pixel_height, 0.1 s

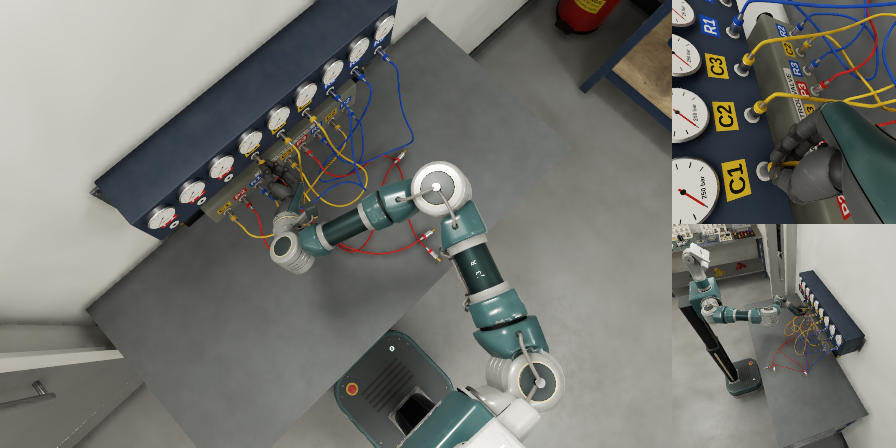R -157 993 358, -68 1 73, 56 64 52, 0, tips 16 39 123, 21 55 126, 5 51 124, -10 40 66, -22 39 60. Base. Camera 1322, 0 97 22, 100 0 0

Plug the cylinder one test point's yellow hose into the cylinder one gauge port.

R266167330501501501501t501513496i500499500m498510505r500500500l500500500 B500500500
